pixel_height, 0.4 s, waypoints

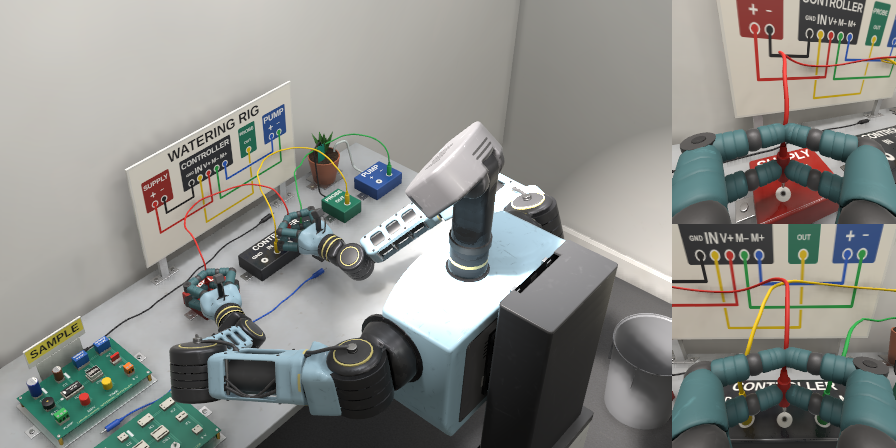R -146 1244 1518, -73 2 68, 68 0 73, 0, tips 19 -4 108, 19 6 108, -19 9 107, -19 -9 107. L -309 1245 1341, -45 2 89, 89 0 45, 0, tips 19 5 109, 19 -5 108, -19 -9 107, -19 8 107. Base. Camera 1340, -1 64 77, 100 2 0

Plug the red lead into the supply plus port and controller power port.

R284225082500500499500t500516483i500476470m500478475r500522476 L204279081499500500500t500483482i500523472m500523474r500477474 B500500500
